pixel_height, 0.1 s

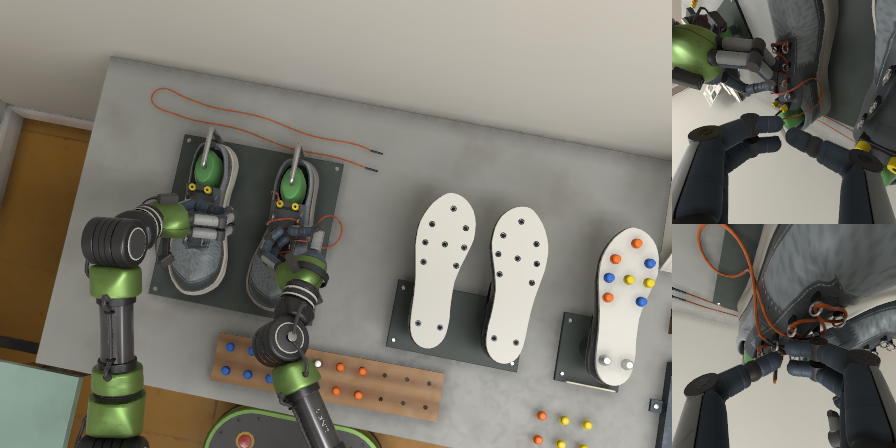R -110 1342 169, -29 61 73, -88 13 -46, 3, tips 0 -11 129, 12 10 131, -12 10 131. L -201 1284 189, 82 56 14, -55 67 50, 2, tips 0 10 129, 12 -9 131, -12 -9 131. Base. Camera 1452, -1 99 13, 100 1 0

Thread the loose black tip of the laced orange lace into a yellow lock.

R285228108500501499501t500500500i500500500m500500500 L229213169500500500500t500501500i500499500m500501500 B500500500
